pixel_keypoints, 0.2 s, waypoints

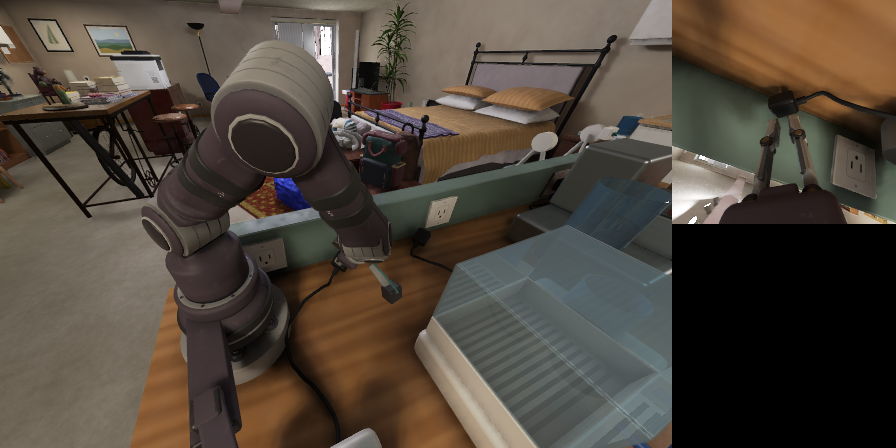R 15 66 461, -16 22 96, -58 77 -28, 12. Camera 401, 0 -80 -60

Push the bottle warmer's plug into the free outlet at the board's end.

R523538503511538502502556502
